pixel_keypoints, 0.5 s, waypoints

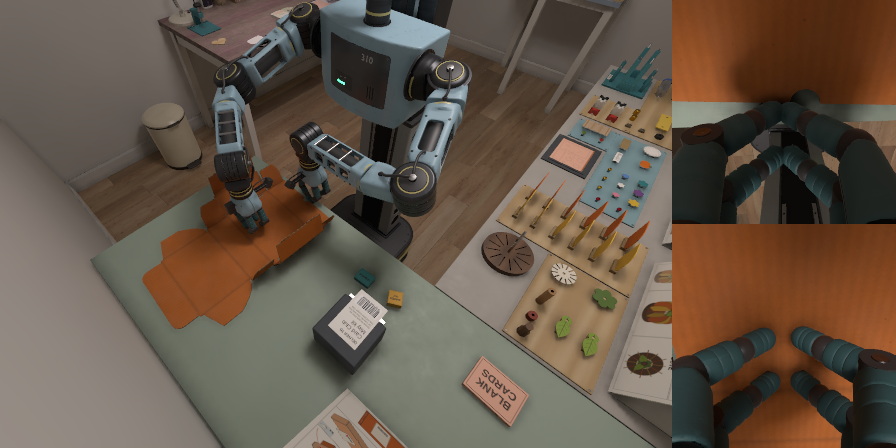R -238 0 909, 2 61 79, 70 56 -44, 10, tips 18 -13 128, 19 13 129, -19 13 129, -19 -11 128. L -65 -90 975, 3 56 83, -70 -58 42, 0, tips 18 4 131, 19 -8 131, -19 -6 130, -19 6 130. Base. Camera 752, 0 -59 -81

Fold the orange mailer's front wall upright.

R408460508414495510422507505t501495502i500506502m500505502r500493503 L472416498475455498479460498t500494498i500511496m500508496r500492496 B500500500
